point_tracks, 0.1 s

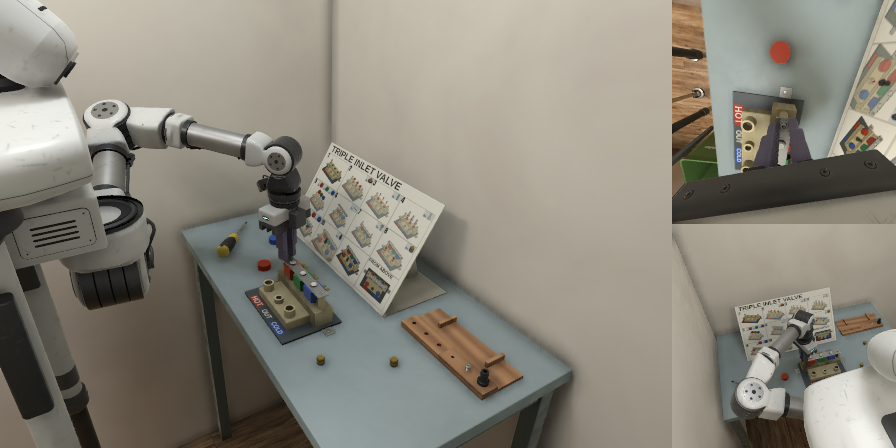R -107 62 1070, -1 88 47, 62 -37 70, 15. Base. Camera 646, 1 -88 -47
0: (283.9, 201.8, 1.014)
1: (280.5, 254.4, 1.058)
2: (291.5, 247.9, 1.083)
base: (0.000, 0.000, 0.000)

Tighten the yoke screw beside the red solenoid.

0: (284.0, 201.7, 1.014)
1: (281.3, 254.6, 1.057)
2: (290.8, 247.6, 1.084)
